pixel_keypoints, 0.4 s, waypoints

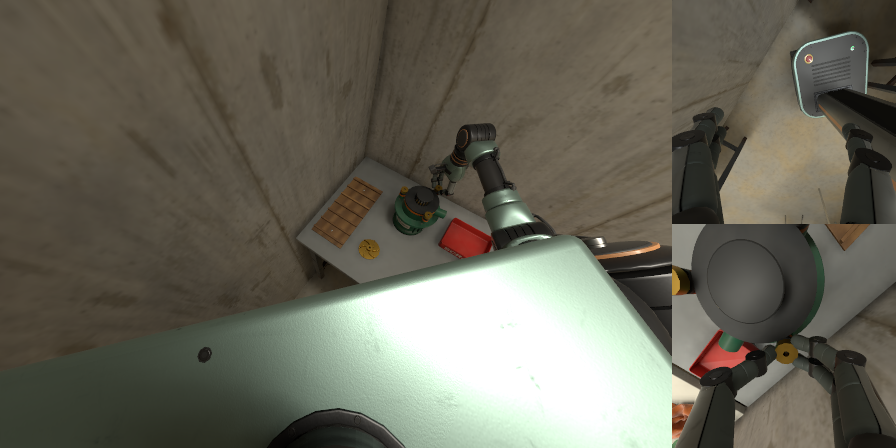R 374 -130 811, 1 43 90, -18 -89 43, 14, tips 0 -16 144, 12 15 146, -12 15 145. L -272 450 686, 0 44 90, 100 4 -2, 126, tips 0 75 146, 12 -74 147, -12 -74 147. Base. Camera 867, 0 -44 -90

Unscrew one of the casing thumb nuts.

R618412500604446507599444494t500520491i500485494m500485494 L394728500t500500500i500500500m500500500 B500500500
